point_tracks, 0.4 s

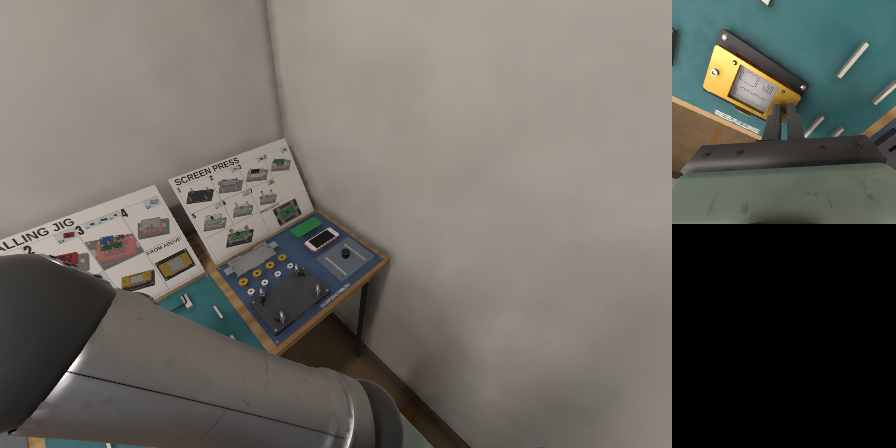R -356 325 628, 0 75 67, 17 -66 74, 7. Base. Camera 707, 0 -75 -67
0: (156.7, 341.0, 0.548)
1: (175.9, 371.4, 0.618)
2: (182.9, 359.1, 0.638)
base: (0.000, 0.000, 0.000)

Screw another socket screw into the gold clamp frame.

0: (156.2, 340.7, 0.546)
1: (179.7, 373.7, 0.612)
2: (178.6, 356.3, 0.641)
